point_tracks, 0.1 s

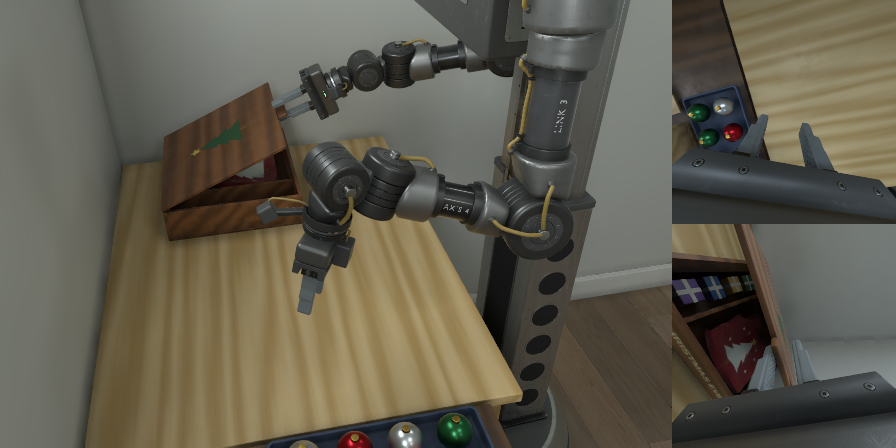R -125 -257 1459, -91 40 12, -39 -72 -58, 24. L -38 108 980, -18 83 53, 27 -48 84, 44. Base. Camera 1610, -2 -81 -58
0: (328.0, 86.3, 1.445)
1: (283.7, 116.6, 1.472)
2: (275.2, 100.6, 1.446)
10: (323.4, 228.8, 0.916)
11: (316.3, 282.3, 1.007)
12: (303.3, 306.6, 0.953)
base: (0.000, 0.000, 0.000)

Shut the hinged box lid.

0: (334.2, 97.6, 1.464)
1: (290.5, 127.4, 1.491)
2: (282.2, 111.9, 1.465)
10: (323.4, 228.9, 0.916)
11: (316.3, 282.4, 1.007)
12: (303.4, 306.7, 0.953)
